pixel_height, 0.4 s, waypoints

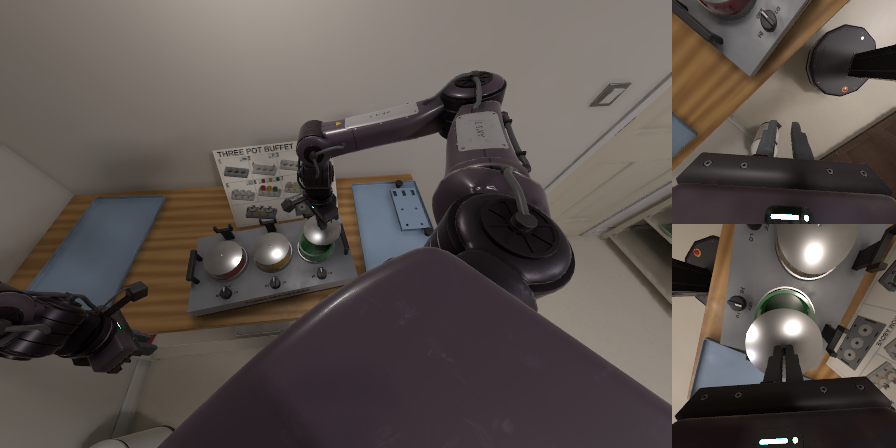R -41 567 391, 0 100 0, -57 0 82, 4. L -407 544 61, 0 100 0, 75 0 -66, 20. Base. Head -45 55. Camera 761, 0 82 57, 100 0 0

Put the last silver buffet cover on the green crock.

R310233168500500501496 L145344217501500500500 B500500500 E501500
